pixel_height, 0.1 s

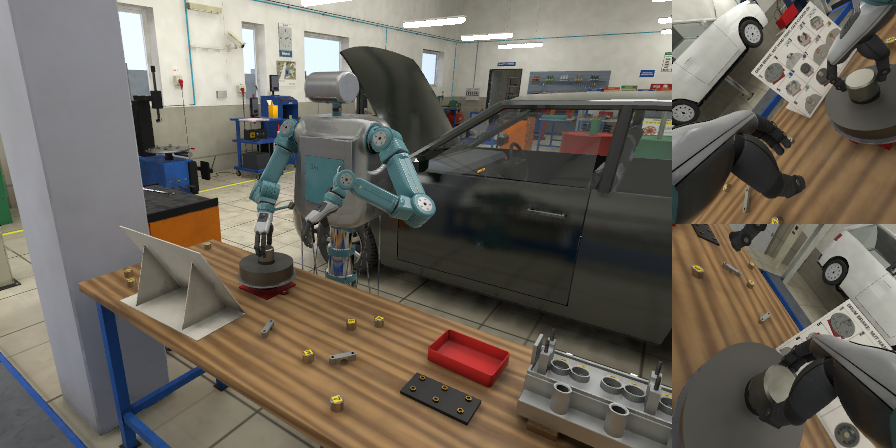R -253 567 1426, 0 100 1, -22 1 -98, 53, tips 15 9 124, 24 77 126, 7 77 126. L -63 492 1320, 0 100 0, 80 0 60, 44, tips 15 -17 124, 24 -76 125, 6 -76 125. Base. Camera 715, 0 31 95, 100 -1 0

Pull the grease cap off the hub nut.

R264248154500500500482t502535493i498482496m499482494 L315240223500500500499t500500500i500501500m500500500 B500500500
